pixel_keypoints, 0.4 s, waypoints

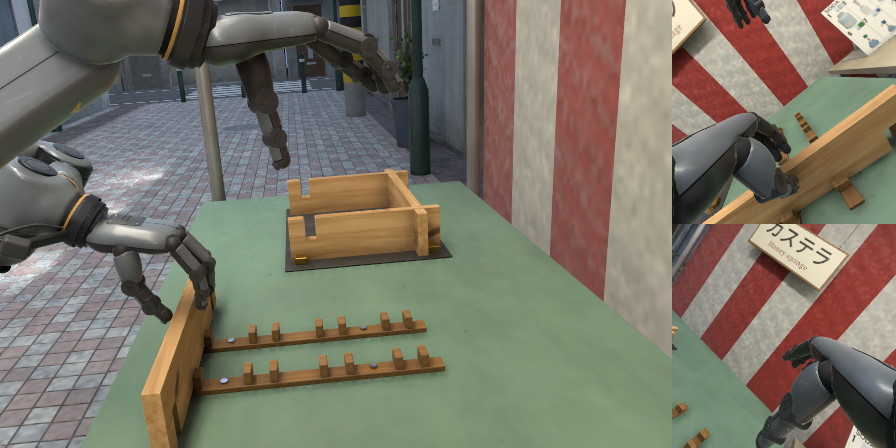R -7 -101 568, 53 73 43, 77 -63 13, 96, tips 17 -13 122, 29 106 123, 6 107 125, -18 107 121. L -188 97 732, 38 87 31, -92 39 5, 31, tips 17 -22 123, 26 -71 124, 6 -68 124, -14 -67 121. Base. Camera 1196, -7 -95 -30

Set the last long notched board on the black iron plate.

R417171501t500500500 L303520513335653512364636513t500495500i500506500m500508500r501510499 B500500500
